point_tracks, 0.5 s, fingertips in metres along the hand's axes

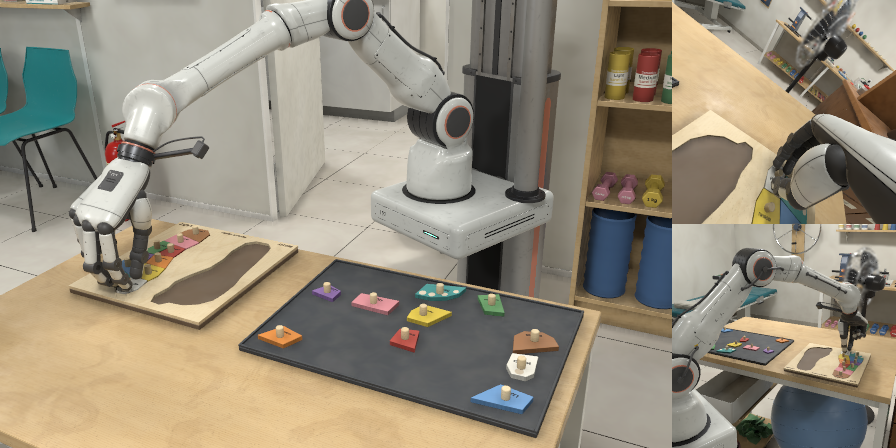R -359 86 1188, 3 90 43, -50 38 -78, 14, tips 21 49 176, 34 84 178, 9 84 178, -14 58 93, -31 56 84. Camera 588, -4 -91 -40
0: (115.5, 209.6, 1.136)
1: (133.9, 268.7, 1.201)
2: (119.6, 277.3, 1.174)
3 thumb: (0.021, 0.049, 0.176)
4 index: (0.034, 0.084, 0.178)
5 middle: (0.009, 0.084, 0.178)
6 ring: (-0.014, 0.058, 0.093)
7 little: (-0.031, 0.056, 0.084)

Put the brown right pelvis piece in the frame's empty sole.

0: (136.3, 192.1, 1.109)
1: (154.2, 253.4, 1.174)
2: (139.3, 262.3, 1.146)
3 thumb: (0.021, 0.048, 0.176)
4 index: (0.034, 0.085, 0.178)
5 middle: (0.009, 0.085, 0.178)
6 ring: (-0.014, 0.057, 0.094)
7 little: (-0.030, 0.055, 0.085)
